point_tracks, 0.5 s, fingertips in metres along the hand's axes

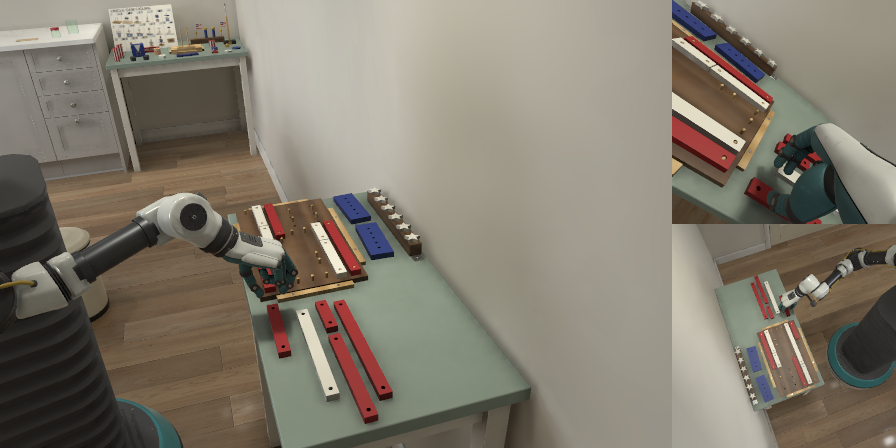R -121 118 1016, 14 84 52, 95 -26 17, 26, tips 15 26 125, 24 67 126, 6 67 126, -10 41 62, -22 40 57. Base. Camera 663, -4 -87 -49
0: (256.2, 232.6, 0.954)
1: (257.6, 290.0, 1.012)
2: (281.8, 283.1, 1.020)
3 thumb: (0.015, 0.026, 0.125)
4 index: (0.024, 0.067, 0.126)
5 middle: (0.006, 0.067, 0.126)
6 ring: (-0.010, 0.041, 0.062)
7 little: (-0.022, 0.040, 0.057)
base: (0.000, 0.000, 0.000)

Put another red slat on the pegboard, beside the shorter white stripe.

0: (261.3, 258.5, 0.923)
1: (262.7, 316.5, 0.981)
2: (287.6, 309.3, 0.988)
5 middle: (0.006, 0.068, 0.125)
6 ring: (-0.010, 0.041, 0.066)
7 little: (-0.022, 0.040, 0.059)
